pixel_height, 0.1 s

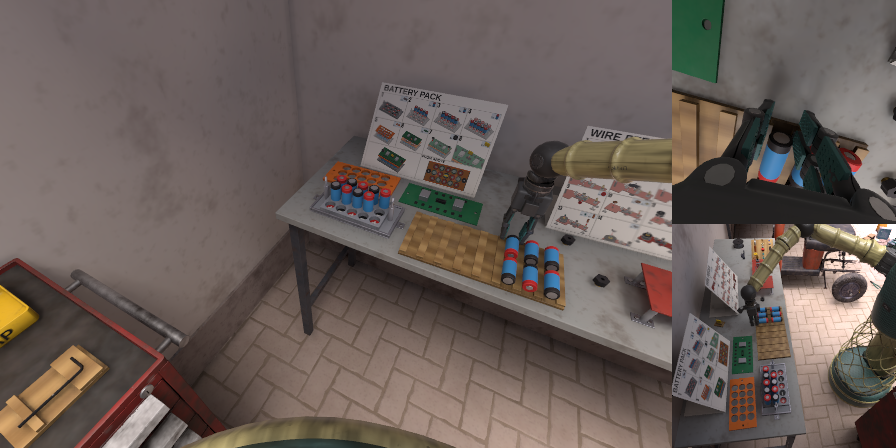R 506 632 639, -2 100 -5, 90 -1 -44, 36. Base. Camera 667, 0 69 73, 100 0 0

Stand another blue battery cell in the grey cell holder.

R513231035500500500484 B500500500
